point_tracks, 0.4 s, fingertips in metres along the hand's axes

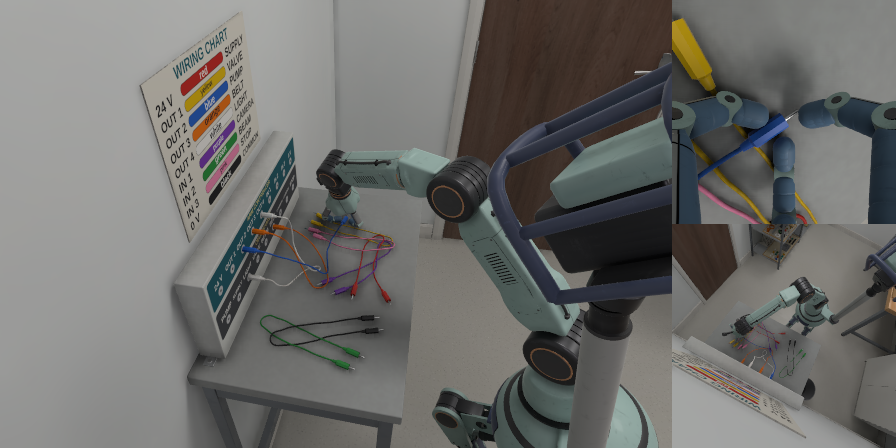R 32 -17 1304, 13 47 87, 97 -25 -2, 26, tips 0 -22 132, 18 10 133, -18 10 132. Base. Camera 829, -2 -77 -64
0: (340.9, 196.1, 1.200)
1: (338.3, 219.3, 1.305)
2: (353.3, 215.5, 1.304)
3 thumb: (0.000, -0.022, 0.132)
4 index: (0.018, 0.010, 0.133)
5 middle: (-0.018, 0.010, 0.132)
base: (0.000, 0.000, 0.000)

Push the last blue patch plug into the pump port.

0: (340.4, 195.0, 1.194)
1: (337.5, 218.4, 1.299)
2: (353.5, 214.4, 1.298)
3 thumb: (0.000, -0.023, 0.132)
5 middle: (-0.020, 0.011, 0.133)
